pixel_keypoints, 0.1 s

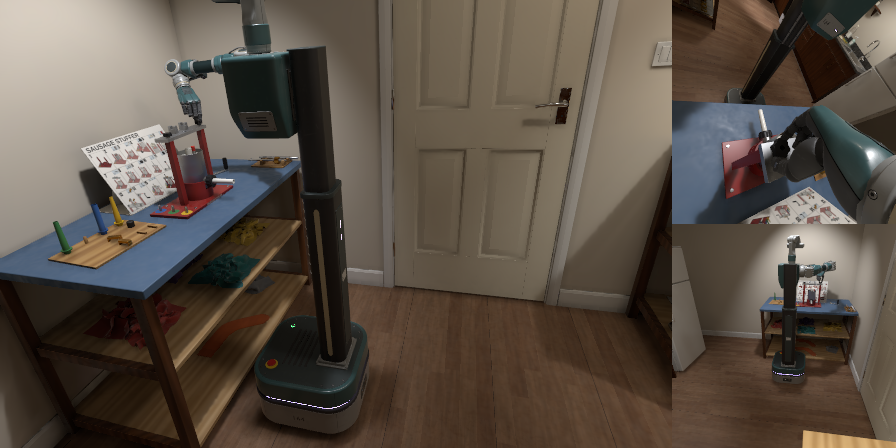R -569 -423 1654, 7 90 42, 56 32 -76, 14, tips 15 27 124, 15 68 125, 7 43 73, -10 40 65, -22 39 59. Base. Camera 1349, -7 -90 -43

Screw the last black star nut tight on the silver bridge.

R356300501363345498362346503t502521494i503481494m500500497r500500497l501501497 B500500500
